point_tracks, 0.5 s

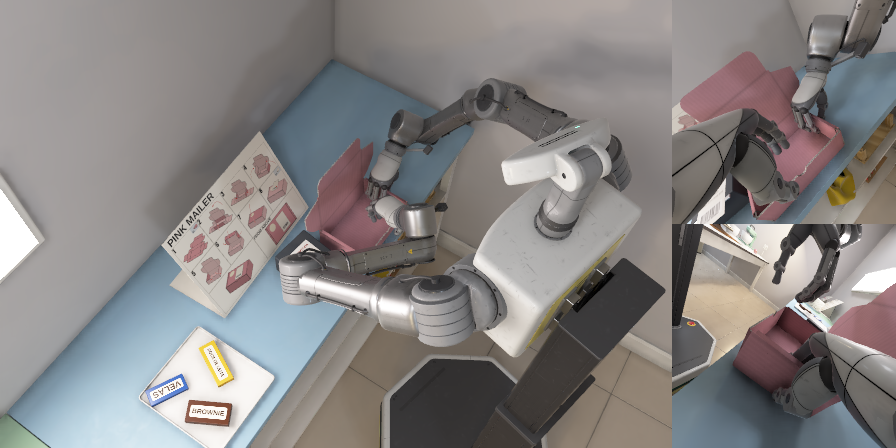R 136 -76 2074, -11 65 75, -51 61 -61, 3, tips 17 40 133, 25 59 135, 7 59 135, -11 58 131. L 147 -5 1904, 0 44 90, 62 70 -35, 50, tips 13 -18 134, 25 -84 135, 7 -84 135, -12 -84 131. Base. Camera 2527, 1 -53 -85
0: (387.2, 168.8, 1.984)
1: (382.4, 195.2, 2.081)
2: (378.8, 199.7, 2.067)
3: (0.017, 0.040, 0.133)
4: (0.025, 0.059, 0.135)
5: (0.007, 0.059, 0.135)
6: (-0.011, 0.058, 0.131)
10: (392.1, 200.6, 1.796)
11: (397.2, 230.2, 1.892)
12: (380.6, 212.4, 1.916)
13: (0.013, -0.018, 0.134)
14: (0.025, -0.084, 0.135)
15: (0.007, -0.084, 0.135)
16: (-0.012, -0.084, 0.131)
base: (0.000, 0.000, 0.000)

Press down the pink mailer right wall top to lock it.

0: (385.1, 167.5, 1.987)
1: (380.2, 194.2, 2.083)
2: (377.0, 198.1, 2.071)
3: (0.018, 0.075, 0.115)
4: (0.020, 0.034, 0.122)
5: (0.006, 0.049, 0.130)
6: (-0.012, 0.051, 0.128)
10: (405.7, 191.2, 1.829)
11: (408.2, 214.2, 1.937)
12: (387.0, 201.3, 1.945)
13: (0.013, -0.018, 0.133)
